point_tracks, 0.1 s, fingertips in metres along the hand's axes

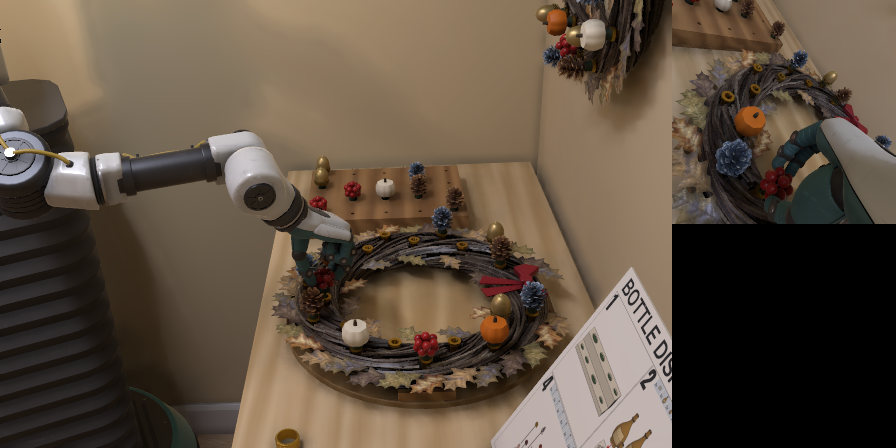R -19 76 1242, 6 88 48, 84 -30 45, 26, tips 15 26 124, 24 67 125, 5 67 125, -10 43 56, -22 42 51. Base. Camera 721, -6 -88 -47
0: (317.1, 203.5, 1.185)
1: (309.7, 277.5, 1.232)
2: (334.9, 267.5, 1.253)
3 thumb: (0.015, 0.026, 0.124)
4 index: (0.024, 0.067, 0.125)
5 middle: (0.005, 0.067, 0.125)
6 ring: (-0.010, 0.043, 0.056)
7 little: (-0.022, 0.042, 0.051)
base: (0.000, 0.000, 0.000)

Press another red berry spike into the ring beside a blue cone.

0: (317.7, 214.3, 1.194)
1: (314.4, 285.7, 1.244)
2: (331.5, 278.9, 1.259)
3 thumb: (0.016, 0.050, 0.116)
4 index: (0.022, 0.054, 0.121)
5 middle: (0.005, 0.056, 0.121)
6 ring: (-0.010, 0.044, 0.055)
7 little: (-0.021, 0.042, 0.051)
